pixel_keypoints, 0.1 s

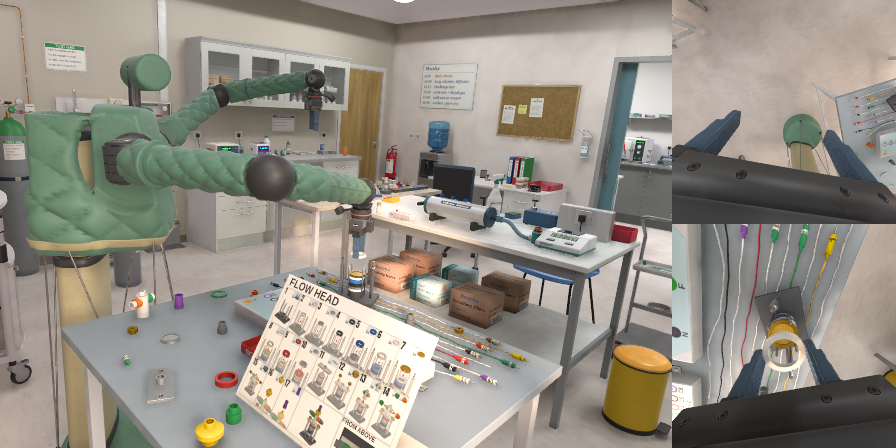R 76 96 1643, -5 97 23, 33 -20 92, 52. L -101 -436 2196, -5 97 23, 21 24 -95, 110. Base. Camera 642, 5 -97 -23

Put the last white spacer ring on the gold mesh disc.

R524490499519545502524538496 L478314500 B500500500
